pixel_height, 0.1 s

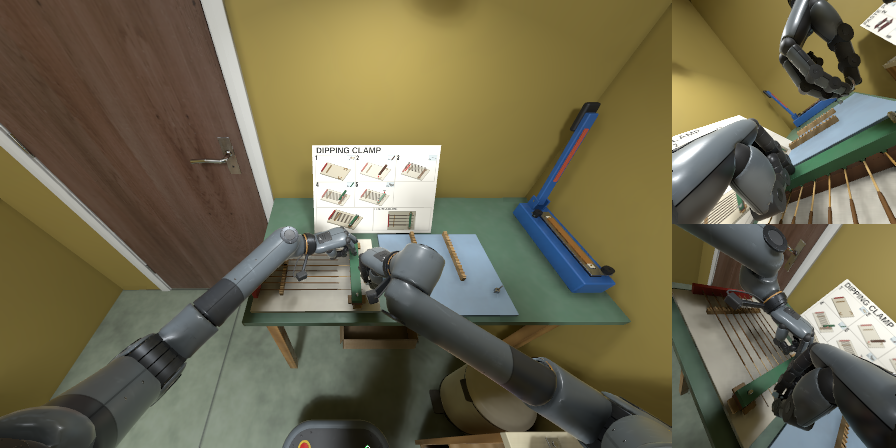R 89 548 315, 2 100 0, -42 1 91, 4, tips 17 34 123, 24 55 124, 6 55 124, -14 43 57. L 51 597 444, 58 79 19, -75 61 -26, 0, tips 23 -44 81, 24 -49 124, 6 -44 75, -13 -40 67. Base. Head 0 46. Camera 649, 0 73 69, 100 0 0

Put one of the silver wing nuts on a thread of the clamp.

R358285090499501500496t501507498i500497499m500496498r500500500 L351251048500500501500t500500500i499506498m500500500r500500500 B500500500
